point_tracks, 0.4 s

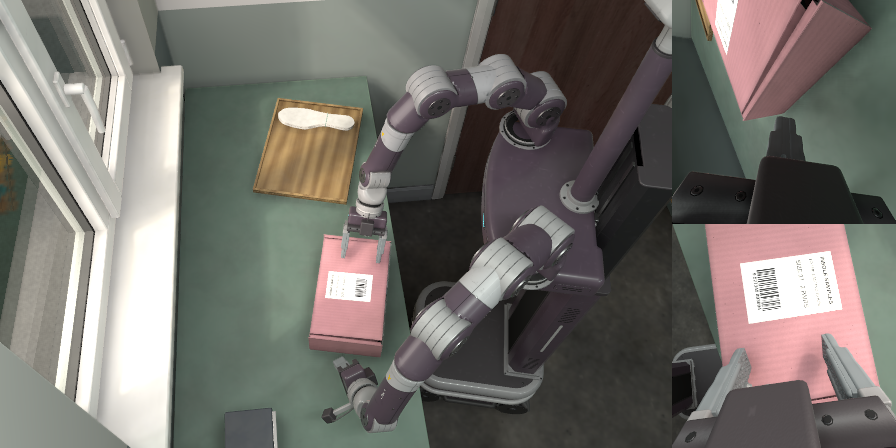R 65 78 1629, -13 88 45, -99 -14 -1, 80. L 11 333 1504, -35 -28 89, 28 88 39, 0. Base. Camera 1541, 0 -52 -85
0: (367.5, 211.9, 1.575)
1: (379.4, 256.1, 1.630)
2: (341.1, 250.5, 1.629)
10: (358.9, 389.0, 1.397)
11: (340.7, 366.3, 1.508)
12: (338.3, 359.6, 1.500)
base: (0.000, 0.000, 0.000)

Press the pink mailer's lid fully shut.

0: (367.3, 214.3, 1.585)
1: (379.1, 258.2, 1.639)
2: (341.0, 252.5, 1.639)
10: (358.9, 389.1, 1.397)
11: (340.7, 366.4, 1.508)
12: (338.3, 359.5, 1.500)
